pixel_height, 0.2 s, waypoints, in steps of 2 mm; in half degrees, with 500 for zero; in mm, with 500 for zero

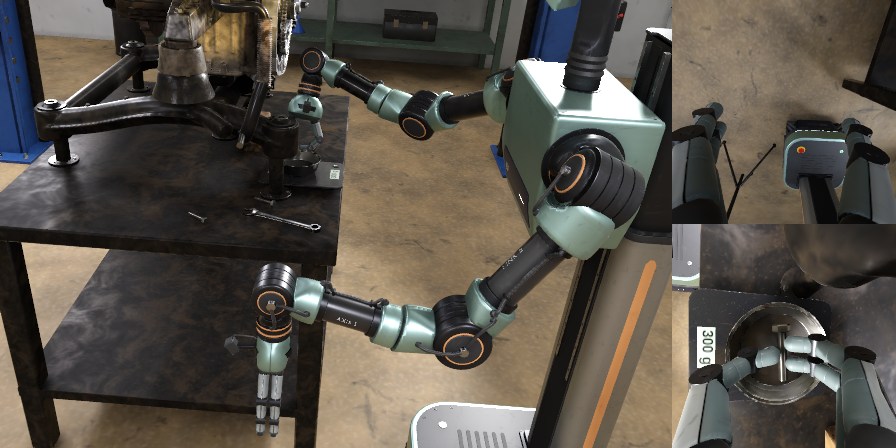R -62 694 1606, -16 92 -37, -98 -19 -5, 4, tips 0 -12 129, 12 9 131, -12 9 130. L -62 864 883, 0 100 0, 5 0 100, 126, tips 0 75 145, 12 -74 147, -12 -74 147. Camera 1517, 3 49 87, 100 -6 0

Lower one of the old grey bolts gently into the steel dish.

R295153408501496500496t500504497i500496497m500496498 L272396326
